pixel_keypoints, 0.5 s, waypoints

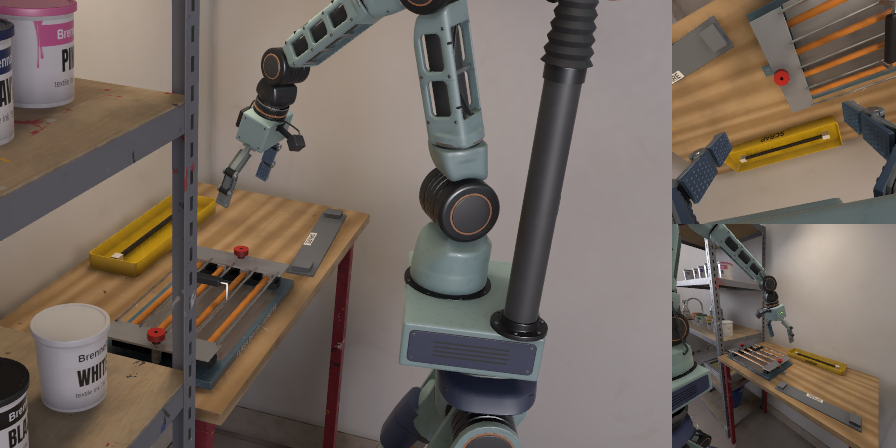R -184 -65 1676, -33 78 53, -42 38 -82, 138. Base. Camera 795, 7 -92 -39

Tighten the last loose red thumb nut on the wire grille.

done
